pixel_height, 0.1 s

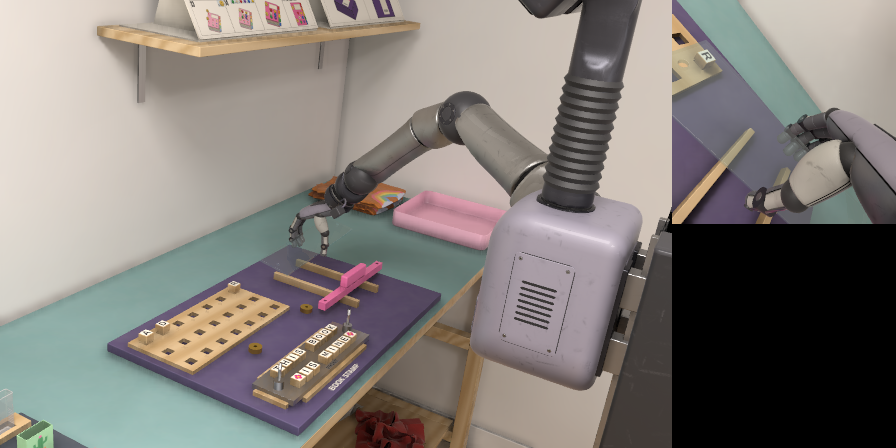R 8 618 1465, 0 100 0, -87 0 49, 53, tips 12 3 105, 17 71 105, 3 66 104, -10 69 102. Base. Camera 726, 4 36 93, 99 -11 0

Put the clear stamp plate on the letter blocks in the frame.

R310254118500500499485t502536494i500477497m500496500r500495500 B500500500
